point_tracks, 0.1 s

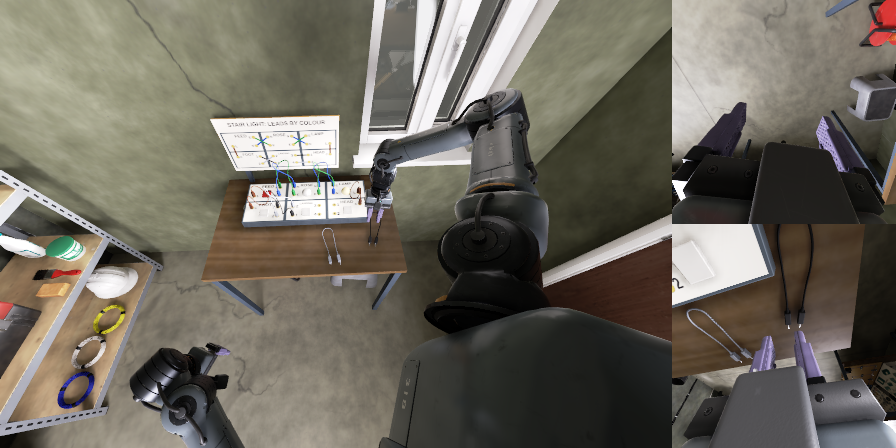R 150 -24 905, -7 71 70, 100 8 1, 28. L -332 396 600, 0 54 84, 36 -78 50, 94. Base. Head -69 57. Camera 1669, 0 -54 -84
0: (378.2, 193.1, 0.821)
1: (366.3, 216.6, 0.904)
2: (378.1, 217.5, 0.905)
10: (185.9, 371.8, 0.499)
11: (224.0, 348.3, 0.628)
12: (196.6, 396.0, 0.571)
base: (0.000, 0.000, 0.000)
head: (-1.200, 0.998)

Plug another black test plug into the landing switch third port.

0: (377.2, 193.3, 0.860)
1: (366.4, 219.4, 0.924)
2: (378.0, 220.6, 0.922)
10: (185.7, 371.8, 0.499)
11: (223.8, 348.4, 0.628)
12: (196.4, 396.1, 0.571)
head: (-1.199, 0.999)
